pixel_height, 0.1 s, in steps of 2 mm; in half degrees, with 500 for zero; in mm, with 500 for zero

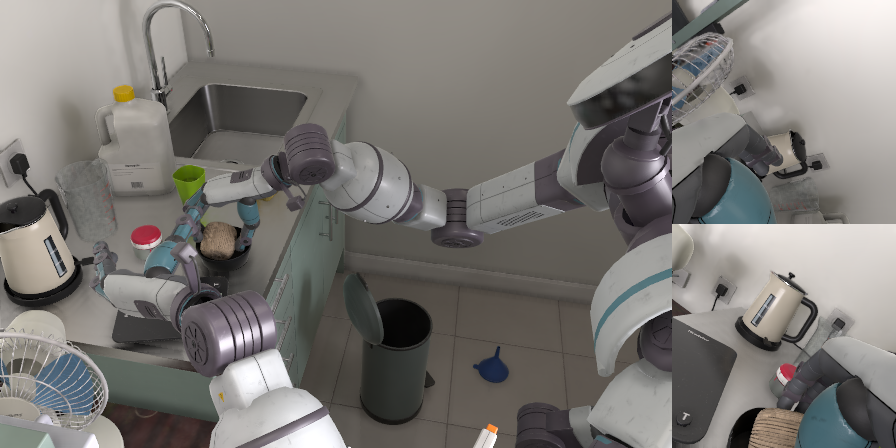R -225 763 942, -29 96 2, -95 -30 8, 59, tips 22 16 153, 30 94 155, 6 96 155. L -264 559 692, -13 0 99, 91 -39 12, 119, tips 21 13 152, 30 -130 154, 6 -130 154. Camera 1599, 0 61 79, 100 0 0

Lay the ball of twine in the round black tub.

R217236418500500500504t500497500i500503500m500503500 L147235520
